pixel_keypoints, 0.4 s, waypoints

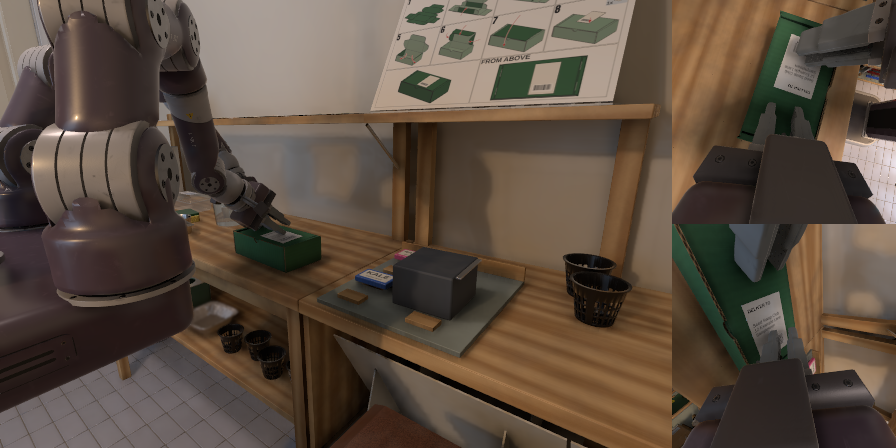R -130 4 910, 54 46 70, 42 -87 24, 14. L -193 -3 984, 54 83 -10, -58 29 -77, 25. Base. Camera 1134, -3 -96 -27

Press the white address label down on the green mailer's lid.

R417462543447507539454490538 L401443501417505498432496504 B500500500
